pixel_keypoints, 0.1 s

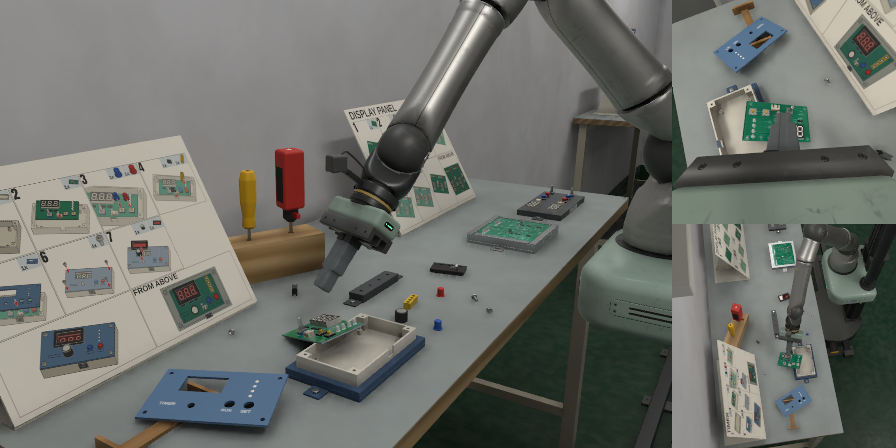R -15 81 909, -51 85 -15, -60 -22 77, 0. Base. Camera 422, 0 -96 -28

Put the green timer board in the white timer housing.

R529480502502597485477580519
